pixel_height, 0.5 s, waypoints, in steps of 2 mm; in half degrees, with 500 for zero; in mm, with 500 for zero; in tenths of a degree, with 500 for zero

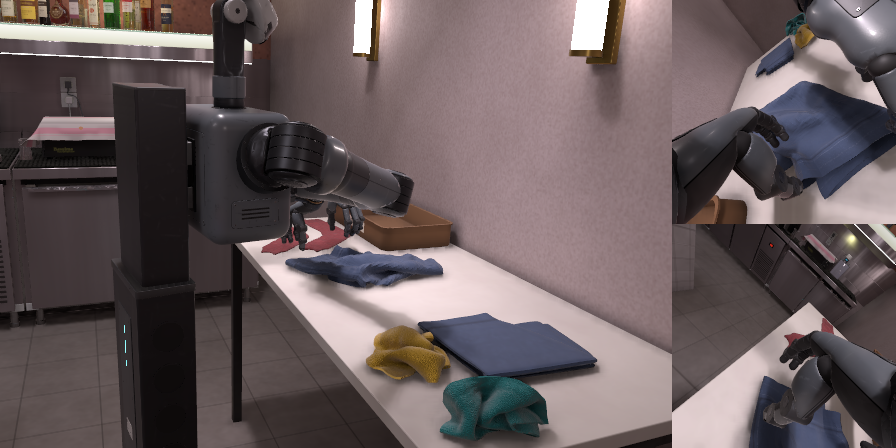R -98 483 1650, 0 100 -2, -54 1 84, 68, tips 17 4 123, 27 89 125, 6 89 125, -16 89 121. L 33 470 1763, 0 100 1, -65 0 76, 59, tips 16 -9 123, 27 -84 125, 6 -85 124, -16 -85 121. Base. Camera 1367, 1 25 97, 100 -4 0

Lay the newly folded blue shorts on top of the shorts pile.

R295246432503490501493t500507500i500497500m500497500r500497500 L336236435499497500493t500492500i499505500m500503500r500504500 B500500500
